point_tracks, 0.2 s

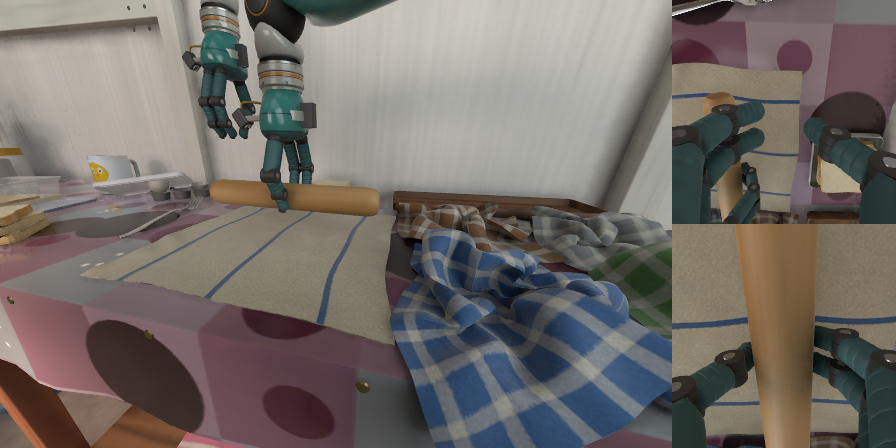R -72 -42 357, 0 94 35, 26 -34 90, 32, tips 0 -26 145, 12 24 146, -12 24 146. L -196 -183 435, 0 94 34, 27 -33 90, 29, tips 0 24 145, 12 -23 147, -12 -23 147. Base. Head 6 20. Camera 938, 0 -94 -35
0: (283.2, 113.3, 0.315)
1: (281.9, 201.0, 0.333)
2: (296.4, 193.3, 0.380)
3: (0.000, -0.026, 0.145)
4: (0.012, 0.024, 0.146)
5: (-0.012, 0.024, 0.146)
10: (224.0, 54.8, 0.394)
11: (242.4, 129.4, 0.458)
12: (225.1, 128.1, 0.413)
13: (0.000, 0.024, 0.145)
14: (0.012, -0.023, 0.147)
15: (-0.012, -0.023, 0.147)
base: (0.000, 0.000, 0.000)
head: (0.098, 0.352)

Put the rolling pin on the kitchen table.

0: (281.0, 117.8, 0.317)
1: (282.2, 203.2, 0.343)
2: (292.6, 197.4, 0.376)
3: (0.000, 0.007, 0.129)
4: (0.012, -0.003, 0.136)
5: (-0.012, -0.003, 0.136)
10: (224.1, 54.8, 0.394)
11: (242.5, 129.3, 0.458)
12: (225.2, 128.0, 0.413)
14: (0.012, -0.023, 0.146)
15: (-0.012, -0.023, 0.146)
head: (0.100, 0.351)
